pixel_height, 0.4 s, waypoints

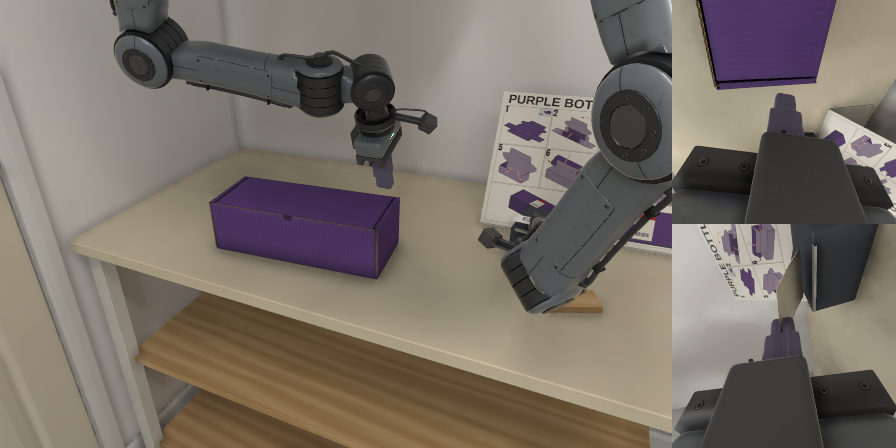R 336 438 786, 25 14 96, -8 99 -12, 0. L 79 388 886, 15 94 30, 43 -34 84, 0. Base. Camera 567, -2 47 88, 100 3 0

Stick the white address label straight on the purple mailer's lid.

R540200181500500500499 L384180179 B500500500
